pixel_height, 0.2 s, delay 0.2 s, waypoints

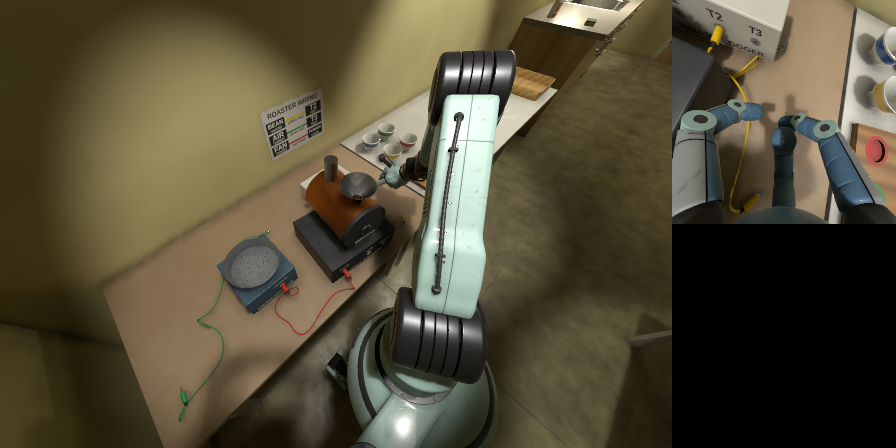R 177 659 674, -40 77 49, 83 8 55, 22, tips 0 -34 140, 1 1 142, 18 -10 95. Base. Camera 772, 0 82 58, 100 0 0

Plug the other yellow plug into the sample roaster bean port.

R370192058494437490499t500500500i500499500m500500500 B500500500
